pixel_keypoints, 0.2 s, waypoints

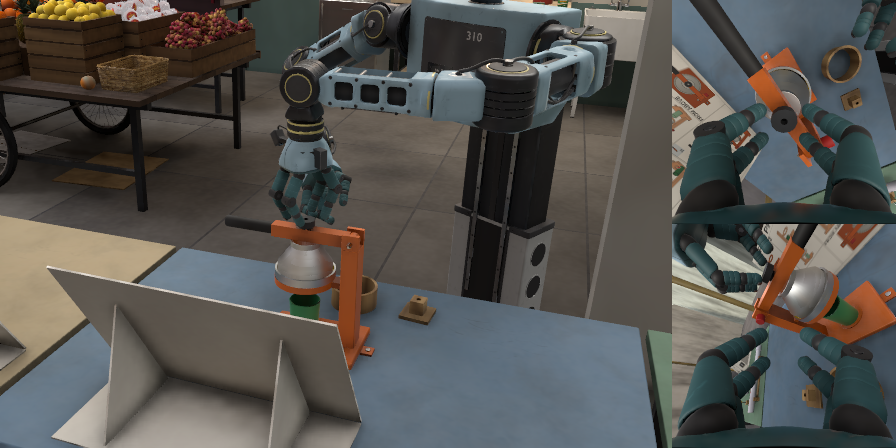R -15 -33 1349, 15 62 -77, -50 72 48, 32, tips 18 -24 131, 19 24 131, -19 24 131, -19 -24 131. L -51 -21 1200, -1 91 42, 78 -25 57, 36, tips 19 26 131, 19 -26 131, -19 -26 131, -19 26 131. Base. Camera 719, 3 -92 -40

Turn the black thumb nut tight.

R484420500499456499484489501t500500500i500500500m500499500r500500500 L469343485484441487455452484t500500500i500499500m500500500r500500500 B500500500
